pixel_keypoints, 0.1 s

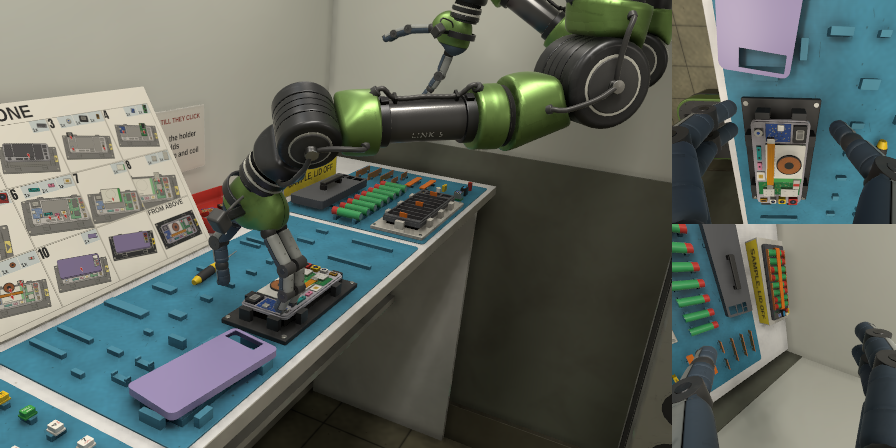R 157 -340 1285, -70 44 56, -52 -86 1, 126, tips 0 -75 146, 12 74 147, -12 74 147. L -107 82 784, -6 94 35, -84 -24 48, 88, tips 0 53 145, 12 -52 147, -12 -52 146. Base. Camera 425, 6 -93 -35

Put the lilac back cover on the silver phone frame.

R617211500589306500554219500t500499500i500500500m500500500 L400479439370597445435636438t500500500i500500500m500500500 B500500500
